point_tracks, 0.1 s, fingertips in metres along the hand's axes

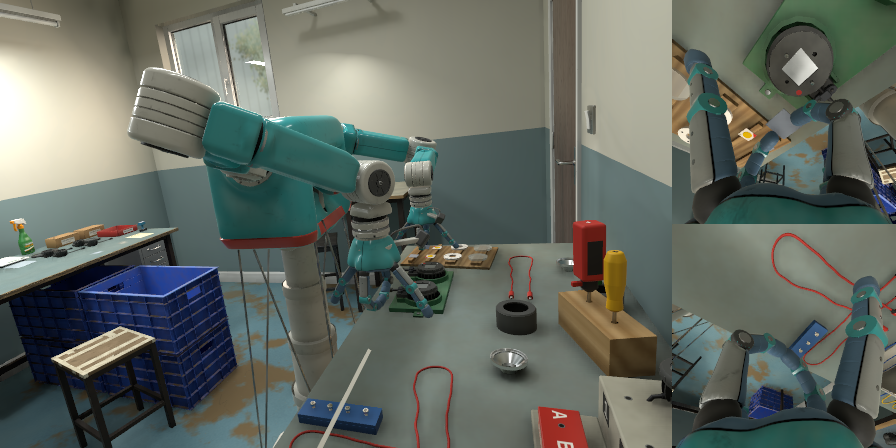R 72 141 696, 12 97 22, -53 25 -81, 0, tips 0 -6 111, 86 0 116, 0 5 111, -86 0 116. L 253 66 1188, 13 95 29, -38 32 -87, 23, tips 0 18 111, 89 0 115, 0 -18 111, -86 0 116. Base. Camera 453, -13 -97 -23
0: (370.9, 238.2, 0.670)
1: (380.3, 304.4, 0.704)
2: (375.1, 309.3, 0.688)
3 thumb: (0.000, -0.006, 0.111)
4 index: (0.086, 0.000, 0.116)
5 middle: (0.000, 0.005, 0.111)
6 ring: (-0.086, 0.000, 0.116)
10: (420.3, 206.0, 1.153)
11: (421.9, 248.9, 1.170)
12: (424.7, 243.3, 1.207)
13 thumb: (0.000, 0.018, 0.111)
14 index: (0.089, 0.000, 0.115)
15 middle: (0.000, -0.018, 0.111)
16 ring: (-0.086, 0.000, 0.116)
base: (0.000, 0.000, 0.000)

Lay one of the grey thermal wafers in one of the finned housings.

0: (370.7, 238.0, 0.670)
1: (380.3, 304.1, 0.705)
2: (374.9, 309.1, 0.688)
3 thumb: (0.000, -0.004, 0.110)
4 index: (0.086, 0.000, 0.117)
5 middle: (0.000, 0.002, 0.109)
10: (421.3, 210.4, 1.126)
11: (423.0, 253.1, 1.151)
12: (424.9, 249.3, 1.175)
13 thumb: (0.000, 0.015, 0.110)
14 index: (0.091, 0.000, 0.114)
15 middle: (0.000, -0.013, 0.109)
